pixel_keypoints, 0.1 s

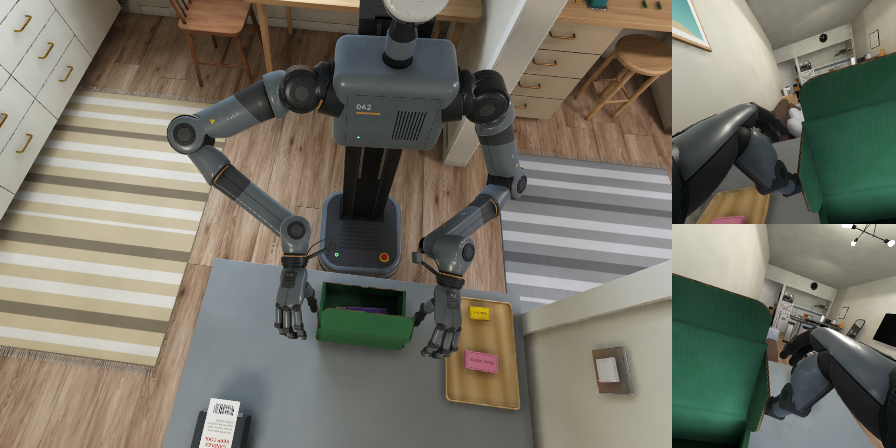R -74 235 857, 22 83 51, -33 56 -76, 67, tips 19 4 124, 27 88 125, 6 88 125, -16 88 121. L 211 270 843, -37 77 52, -14 -60 78, 66, tips 19 -4 123, 27 -87 125, 6 -88 125, -16 -87 121. Base. Camera 1073, 1 -41 -91

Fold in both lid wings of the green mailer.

R452596495479622502467670499t501500500i500500500m500500500r500500500 L614628494577642502585695500t501500501i500500500m500501501r500499500 B500500500
